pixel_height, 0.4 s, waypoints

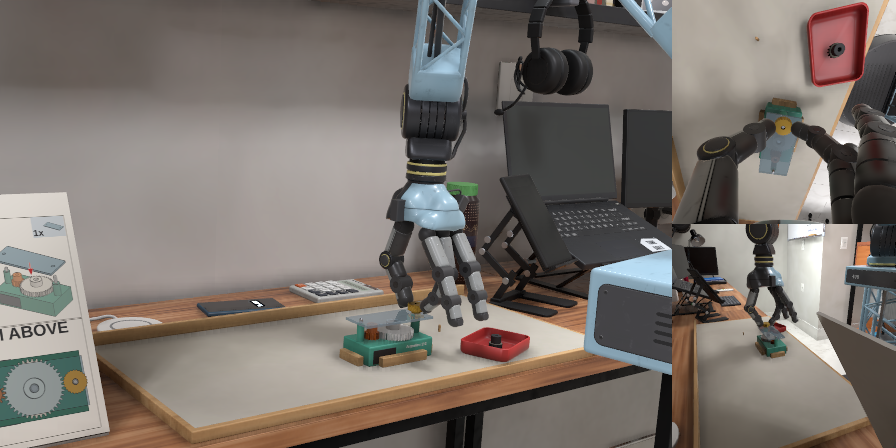R 139 320 1299, -1 100 0, 68 1 -73, 20, tips 0 -23 176, 30 97 176, 0 20 177, -30 99 175. Base. Camera 422, 1 16 99, 100 -5 0

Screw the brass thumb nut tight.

R416296102500561499485t500509497i500500500m500488496r500500500
